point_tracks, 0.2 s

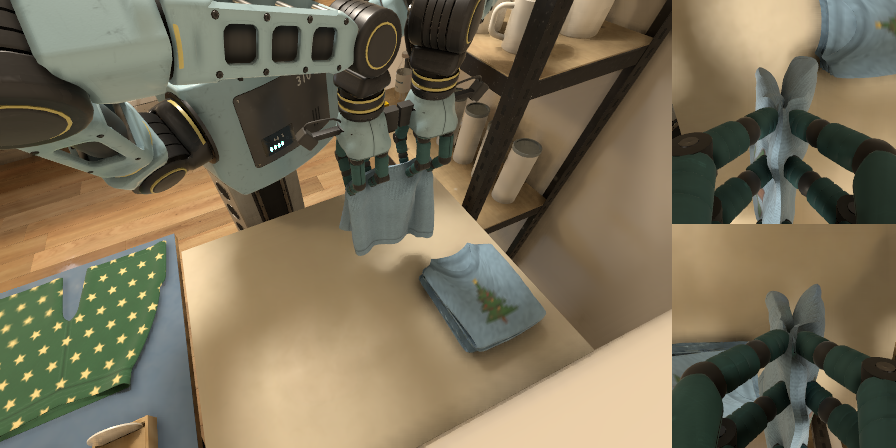R 43 -67 517, 7 62 78, -35 -72 60, 1, tips 20 -3 131, 19 13 131, -19 18 129, -19 0 129. L 140 -101 534, 6 62 78, 34 72 -60, 2, tips 18 8 130, 19 -10 131, -19 -12 132, -19 6 131. Base. Camera 643, -7 -62 -78
0: (360.3, 117.7, 0.423)
1: (363.7, 186.2, 0.511)
2: (358.7, 178.2, 0.523)
3: (0.020, -0.003, 0.131)
4: (0.019, 0.013, 0.131)
5: (-0.019, 0.018, 0.129)
6: (-0.019, 0.000, 0.129)
10: (429.7, 97.4, 0.440)
11: (420.8, 167.4, 0.528)
12: (414.4, 159.5, 0.541)
13: (0.018, 0.008, 0.130)
14: (0.019, -0.010, 0.131)
15: (-0.019, -0.012, 0.132)
16: (-0.019, 0.006, 0.131)
base: (0.000, 0.000, 0.000)

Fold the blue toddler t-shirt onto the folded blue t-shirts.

0: (360.0, 117.7, 0.423)
1: (363.5, 186.1, 0.511)
2: (358.6, 178.3, 0.523)
3: (0.018, 0.025, 0.111)
4: (0.019, -0.029, 0.100)
5: (-0.019, -0.019, 0.106)
6: (-0.019, 0.034, 0.098)
10: (429.1, 97.7, 0.441)
11: (420.0, 167.3, 0.529)
12: (414.1, 160.1, 0.541)
13: (0.019, -0.019, 0.112)
14: (0.019, 0.031, 0.099)
15: (-0.019, 0.031, 0.099)
16: (-0.019, -0.034, 0.097)
